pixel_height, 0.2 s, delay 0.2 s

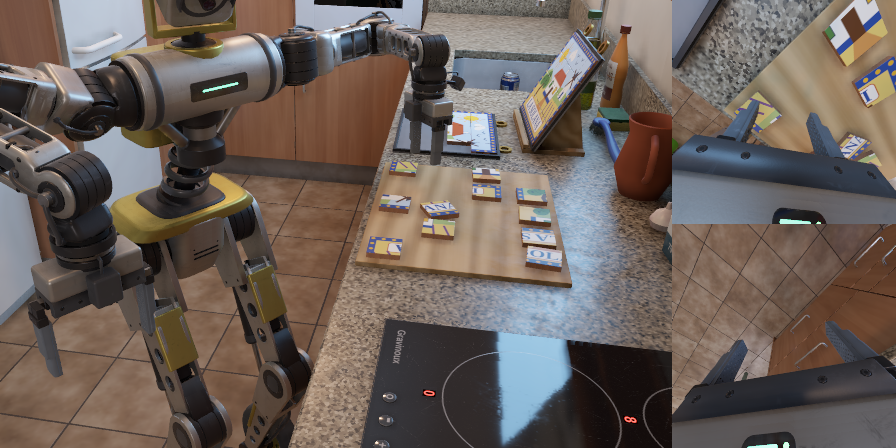R -275 512 655, 0 100 0, 72 0 69, 110. L 191 524 1306, 2 100 -3, 43 -3 -90, 67. Base. Camera 584, 1 47 88, 100 -1 0

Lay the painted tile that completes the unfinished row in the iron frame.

R102341072 L404177051503553501500
